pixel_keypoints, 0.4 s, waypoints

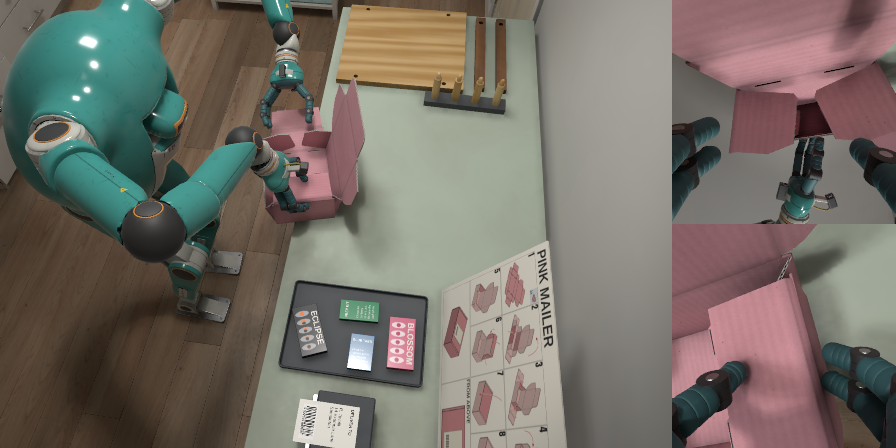R -80 -76 1222, 43 34 84, -8 94 -34, 54, tips 0 -36 146, 12 35 147, -12 35 147. L -126 -271 1357, 2 99 -11, 97 -5 -24, 94, tips 0 57 146, 12 -54 147, -12 -54 147. Base. Camera 1095, -3 -51 -86

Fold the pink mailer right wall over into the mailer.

R439418502467432501464471502t500501500m500498500 L438288493458348488423357486t500485499i500512500m500512500 B500500500
